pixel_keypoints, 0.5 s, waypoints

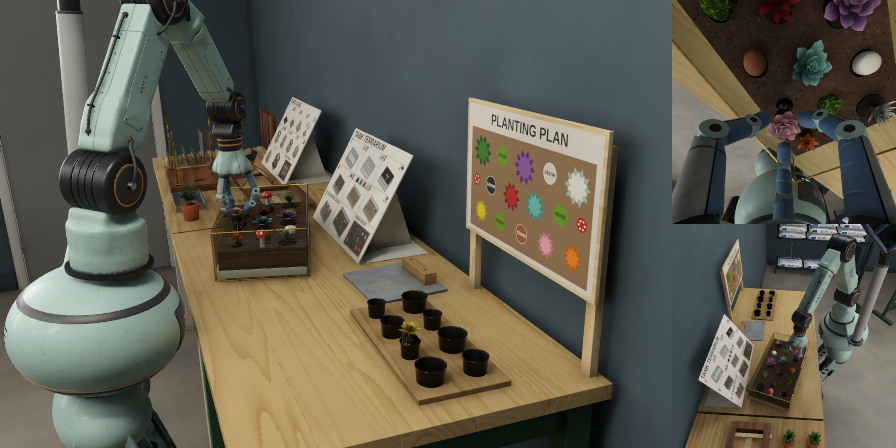R -253 -43 1678, 4 95 32, 54 25 -81, 38, tips 0 -26 146, 23 14 146, -24 14 145. Base. Camera 626, -4 -95 -32

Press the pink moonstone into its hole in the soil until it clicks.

R396415503398481500404486507t500514495i482490492m518491492 B500500500
